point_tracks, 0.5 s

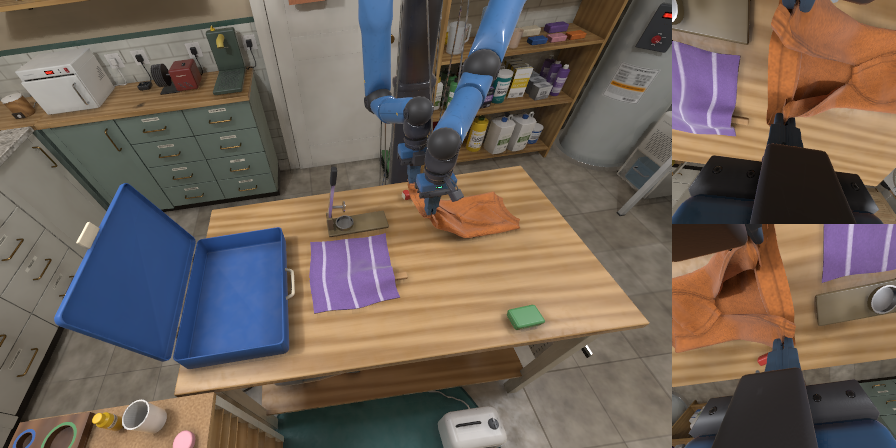R 246 -142 986, 10 73 67, -99 16 -2, 3. L 275 -44 898, 9 65 75, 99 -15 2, 4. Base. Camera 837, -8 -65 -75
0: (414.7, 144.5, 0.905)
1: (415.6, 177.9, 0.986)
2: (408.5, 179.0, 0.986)
10: (435.9, 176.3, 0.807)
11: (433.3, 207.3, 0.898)
12: (425.4, 208.5, 0.898)
base: (0.000, 0.000, 0.000)

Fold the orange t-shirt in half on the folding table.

0: (414.6, 144.5, 0.905)
1: (415.4, 177.9, 0.986)
2: (408.5, 179.0, 0.986)
10: (435.8, 176.3, 0.807)
11: (432.8, 207.3, 0.898)
12: (425.7, 208.4, 0.897)
base: (-0.001, 0.027, 0.000)
